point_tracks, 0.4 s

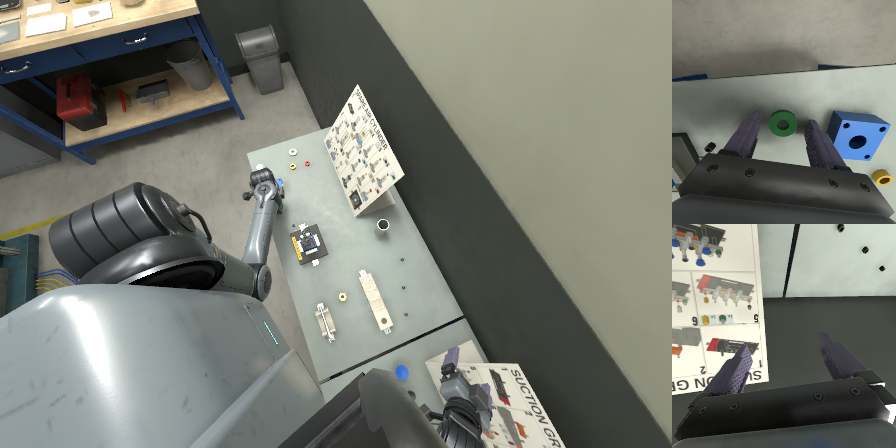R 342 378 579, 57 -18 81, -60 -76 25, 94. L -250 -85 967, 0 32 95, -12 -94 32, 62. Base. Head 53 71. Camera 905, 0 -32 -95
0: (462.3, 408.3, 0.482)
1: (484.2, 390.2, 0.565)
2: (451.2, 349.3, 0.594)
10: (269.3, 190.5, 0.854)
11: (276.9, 194.7, 0.980)
12: (277.5, 212.1, 0.954)
base: (0.000, 0.000, 0.000)
head: (0.931, 1.244)

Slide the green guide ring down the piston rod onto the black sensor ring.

10: (269.6, 190.7, 0.854)
11: (277.0, 198.5, 0.975)
12: (277.3, 208.5, 0.960)
